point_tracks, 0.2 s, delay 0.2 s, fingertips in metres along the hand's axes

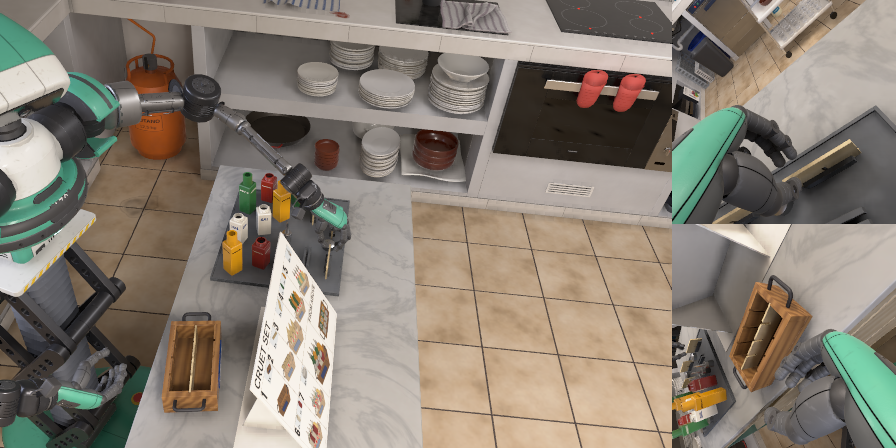R -454 280 1286, 30 -55 78, 56 76 32, 30, tips 15 24 125, 21 70 125, 4 69 125, -12 70 122, -28 72 109. L -14 54 1705, -9 74 66, -99 -12 0, 18, tips 15 -30 124, 24 -63 125, 6 -63 125, -10 -41 66, -21 -39 60. Base. Camera 1232, 9 -75 -66
0: (74.3, 407.2, 1.192)
1: (102.4, 352.6, 1.277)
2: (119.2, 369.7, 1.294)
3 thumb: (0.015, 0.024, 0.125)
4 index: (0.021, 0.070, 0.125)
5 middle: (0.004, 0.069, 0.125)
6 ring: (-0.012, 0.070, 0.122)
7 little: (-0.028, 0.072, 0.109)
10: (333.6, 209.3, 1.626)
11: (322.7, 242.3, 1.705)
12: (336.8, 244.0, 1.705)
13 thumb: (0.015, -0.030, 0.124)
14 index: (0.024, -0.063, 0.125)
15 middle: (0.006, -0.063, 0.125)
16 ring: (-0.010, -0.041, 0.066)
17 little: (-0.021, -0.039, 0.060)
base: (0.000, 0.000, 0.000)

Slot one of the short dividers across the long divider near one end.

0: (74.3, 407.3, 1.192)
1: (102.4, 352.7, 1.277)
2: (119.2, 369.8, 1.294)
3 thumb: (0.015, 0.024, 0.124)
7 little: (-0.028, 0.071, 0.109)
10: (332.5, 217.2, 1.643)
11: (321.8, 249.5, 1.722)
12: (335.8, 251.2, 1.722)
